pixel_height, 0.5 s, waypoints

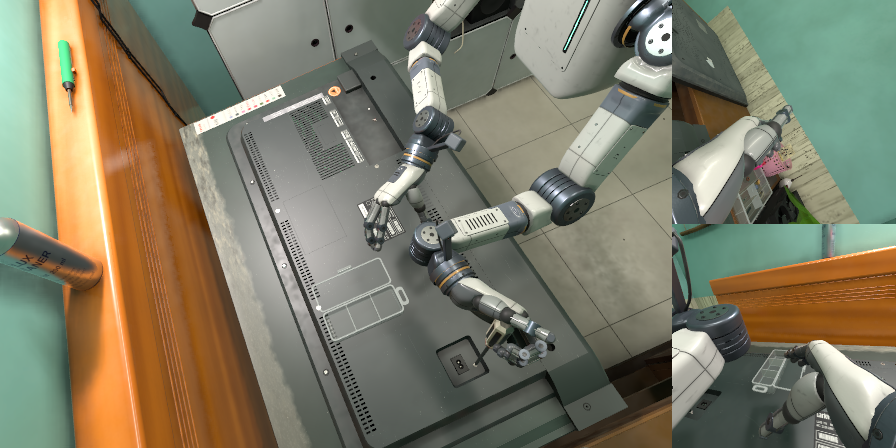R 26 738 301, 11 66 -75, -91 -23 -33, 96, tips 15 -12 123, 21 106 124, 4 106 125, -13 107 122, -28 104 102. L 142 611 42, -13 -10 -99, -99 -1 13, 0, tips 64 -95 80, 22 -59 89, 5 -60 93, -12 -55 88, -30 -52 77. Camera 917, -13 90 41, 99 15 0

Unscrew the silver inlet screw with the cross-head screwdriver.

R403236178 L492366301500556500500t498498499i500500500m500500500r500500499l500502498
